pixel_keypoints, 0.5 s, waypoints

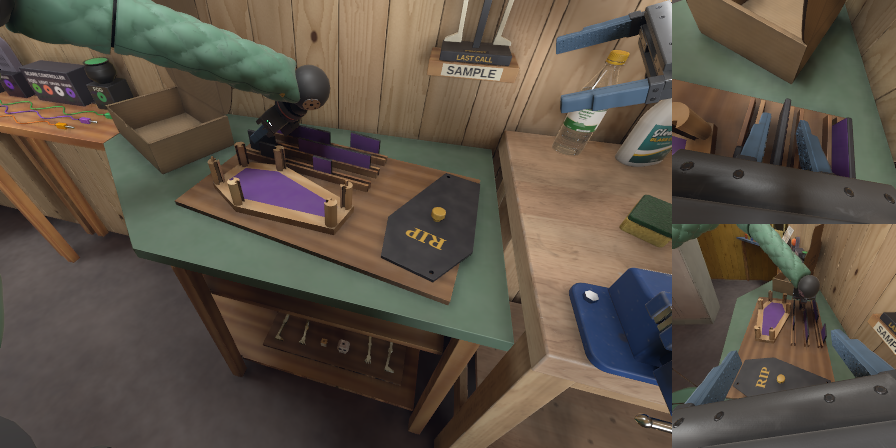R 293 -192 399, -84 2 54, 28 -84 47, 110. L -195 -230 816, -67 27 69, 42 -63 65, 32. Camera 398, 0 -72 -69

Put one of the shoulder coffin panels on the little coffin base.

R864223500734322500728227500 L450331503426363490422369516
